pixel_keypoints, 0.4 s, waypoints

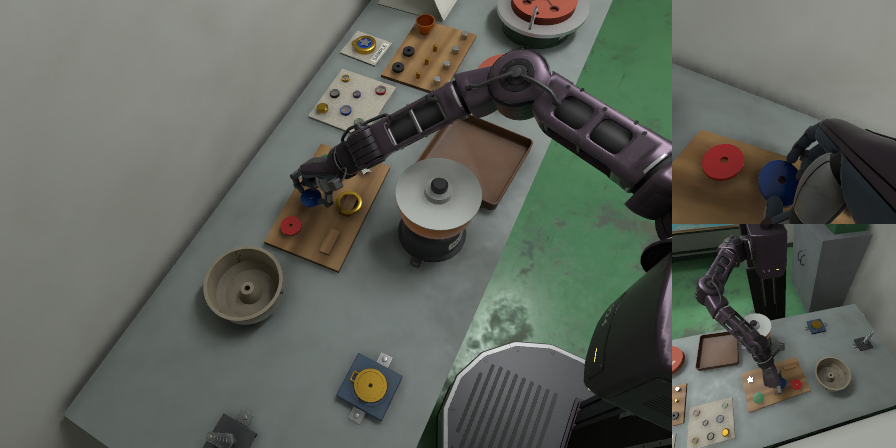R -52 -52 1012, -13 71 69, -79 -50 35, 24, tips 13 14 91, 13 64 92, 5 37 58, -8 34 52, -18 33 47. Base. Camera 901, -9 -48 -87

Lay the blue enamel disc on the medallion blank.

R491446431492521440480511435t500502499i501496499m500500499r500500500l501501499 B500500500
